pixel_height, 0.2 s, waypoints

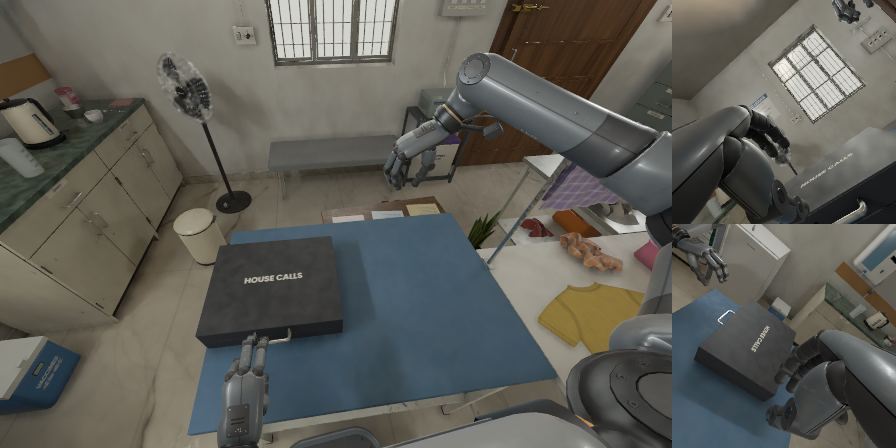R 165 346 474, 0 100 0, -100 0 -7, 25, tips 17 26 124, 25 68 125, 6 68 125, -13 40 66. L -149 550 150, -10 65 75, 10 76 -65, 62, tips 17 -7 124, 27 -86 124, 6 -86 125, -13 -40 66. Base. Head -11 46. Camera 748, 0 72 70, 100 0 0

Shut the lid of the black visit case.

R406181402500500500499t500500500i500500500m500501500r500500500 L260360205500500500501t500500500i500500500m500500500r500500500 B500500500
